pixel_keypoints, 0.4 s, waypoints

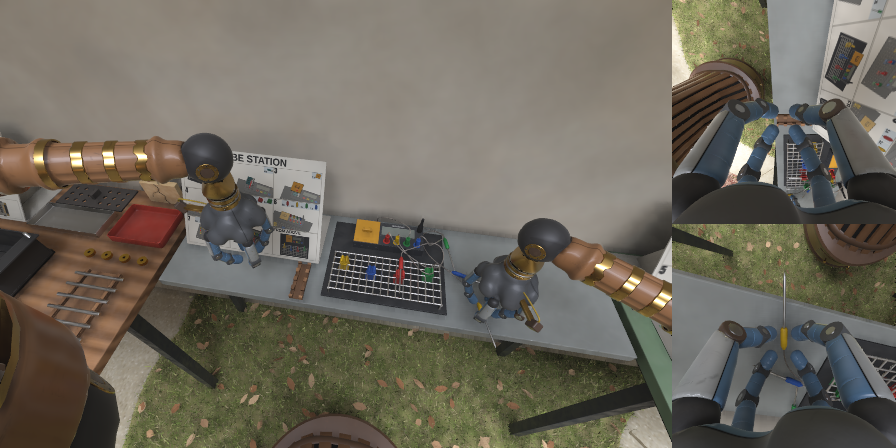R 385 211 781, 0 64 77, -76 -50 42, 36, tips 0 -28 179, 28 0 179, 0 28 179, -28 0 179. L -211 68 725, 1 63 78, -57 -63 52, 29, tips 0 24 179, 25 0 179, 0 -24 179, -24 0 179. Base. Camera 770, 0 -64 -77

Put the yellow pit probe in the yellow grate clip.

R664593517657637513634614517t500500500i500500500m500500500r500500500 L398493501407529503417553498t500500501i500500500m500500500r500500500 B500500500
